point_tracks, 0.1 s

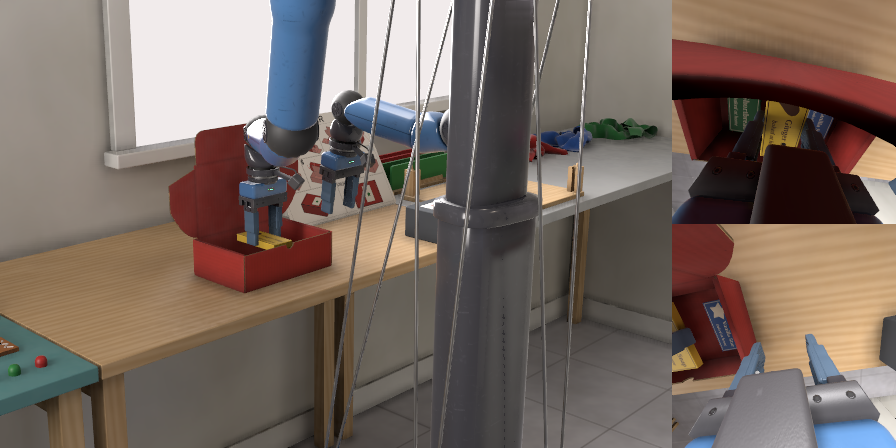R 5 -44 2195, -10 93 36, 69 -20 69, 60. L -154 26 2094, -1 96 27, 70 -19 69, 53. Base. Camera 675, 1 -96 -27
0: (342.9, 152.3, 2.152)
1: (324.8, 206.7, 2.168)
2: (349.5, 200.1, 2.223)
10: (262.1, 180.5, 2.062)
11: (275.6, 232.0, 2.119)
12: (250.0, 238.7, 2.069)
base: (0.000, 0.000, 0.000)

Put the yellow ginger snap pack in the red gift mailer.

0: (342.7, 152.3, 2.151)
1: (324.7, 206.7, 2.167)
2: (349.4, 200.1, 2.223)
10: (262.8, 194.9, 2.071)
11: (275.8, 245.8, 2.128)
12: (251.1, 252.6, 2.080)
